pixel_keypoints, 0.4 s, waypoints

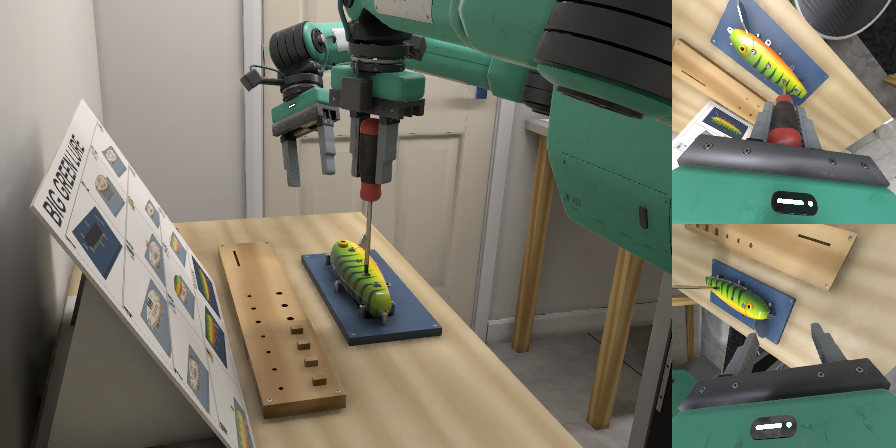R -40 -79 1026, 11 98 -16, -69 19 69, 70. L 44 -66 806, -4 94 34, 71 26 -65, 29. Base. Camera 387, 3 -94 -34

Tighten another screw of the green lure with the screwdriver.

R466314500 L539273501531426498536415503 B500500500
